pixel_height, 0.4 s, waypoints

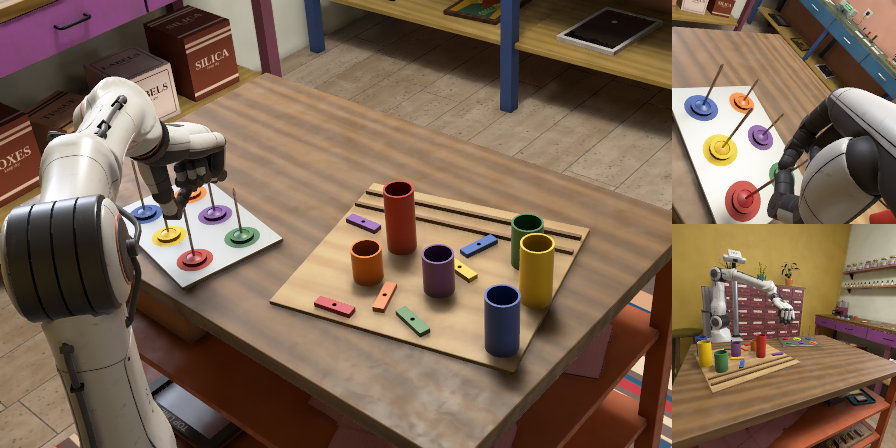R -311 788 1205, 2 100 8, 30 -8 95, 0, tips 24 57 154, 27 76 156, 9 64 89, -14 61 80, -31 59 72. Base. Camera 902, -6 57 82, 100 10 0

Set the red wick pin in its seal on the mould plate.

R184209110502501499500t502510496i502491495m500500500r500500500l501500500 B500500500
